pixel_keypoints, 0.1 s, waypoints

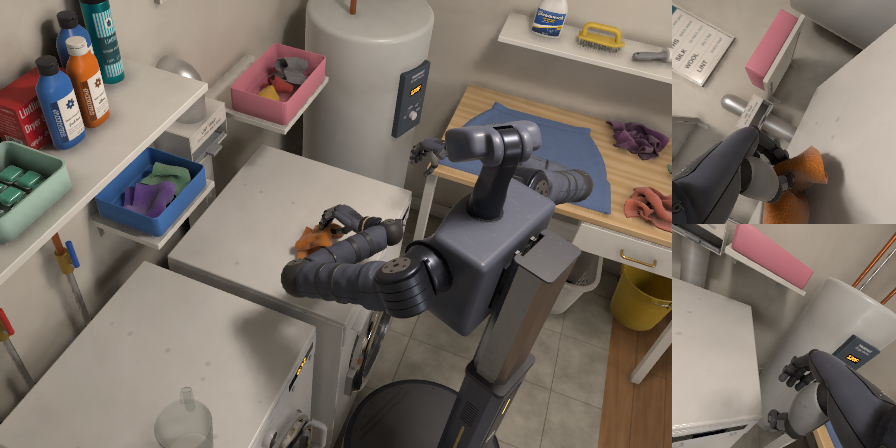R 268 -182 1947, -29 62 73, -57 -73 38, 42, tips 15 19 124, 21 75 125, 4 75 125, -13 76 122, -27 78 109. L -20 12 1817, -67 43 61, 45 88 -13, 7, tips 15 -36 124, 21 -58 126, 4 -58 125, -13 -53 122, -28 -54 109. Base. Camera 2224, 6 -70 -71

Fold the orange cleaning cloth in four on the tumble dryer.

R598373500588422501578405499t500500500i500500500m500500500r500500500l500500500 L518479500494511501491503501t500489496i500507498m500503499r500500500l500500500 B500500500
